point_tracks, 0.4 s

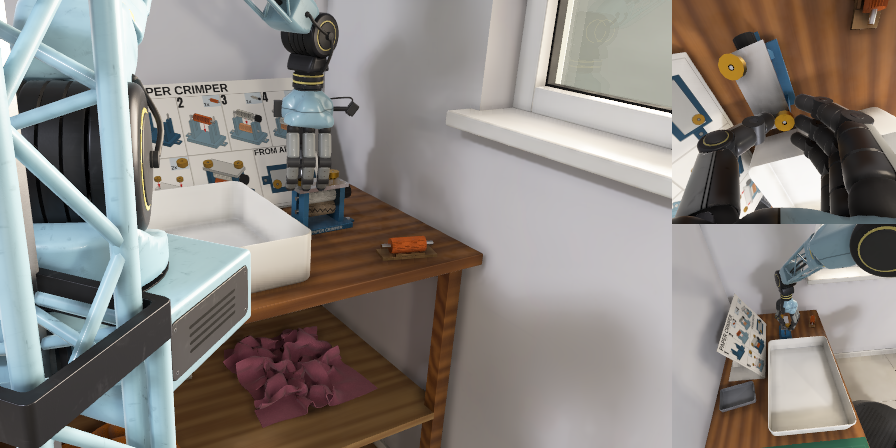R -63 -96 1349, -5 93 35, 16 36 -92, 26, tips 0 -25 176, 30 22 178, 0 24 179, -30 22 178. Camera 522, 4 -93 -36
0: (305.8, 116.0, 1.307)
1: (302.4, 171.8, 1.370)
2: (305.1, 178.5, 1.328)
3: (0.000, -0.025, 0.176)
4: (0.030, 0.022, 0.178)
5: (0.000, 0.024, 0.179)
6: (-0.030, 0.022, 0.178)

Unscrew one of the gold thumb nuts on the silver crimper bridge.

0: (305.0, 116.2, 1.307)
1: (300.7, 173.3, 1.361)
2: (305.5, 177.2, 1.338)
3: (0.000, -0.008, 0.169)
4: (0.030, 0.014, 0.175)
5: (0.000, 0.012, 0.174)
6: (-0.030, 0.012, 0.175)
